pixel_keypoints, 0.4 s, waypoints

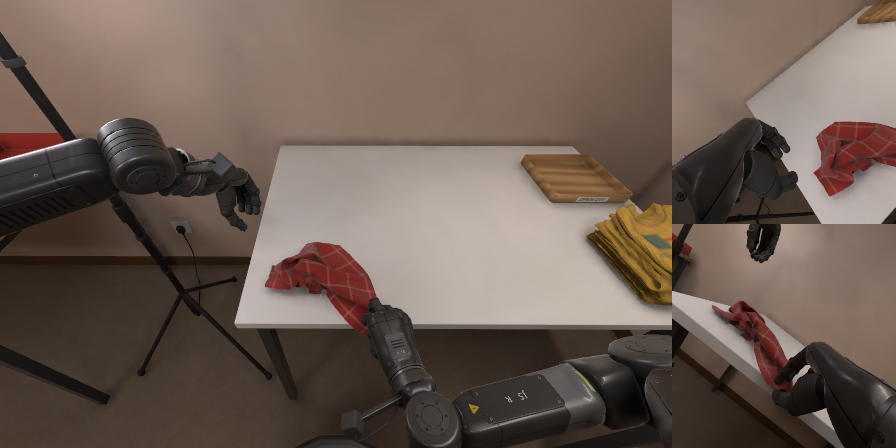R 68 207 578, -14 19 97, -16 -97 16, 14, tips 15 34 125, 21 55 126, 4 71 126, -13 54 122, -28 58 109. L -170 -14 550, 17 72 68, -26 69 -67, 29, tips 15 -25 124, 21 -69 125, 4 -69 126, -12 -70 122, -28 -72 109. Base. Head 0 42. Camera 1349, 0 -69 -72

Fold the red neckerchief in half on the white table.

R551665498533655501531640496t500509500i500491498m500499500r500493500l500492500 L384408500404503496418474503t500500500i500500500m500500500r500500500l500500500 B500500500 E499500
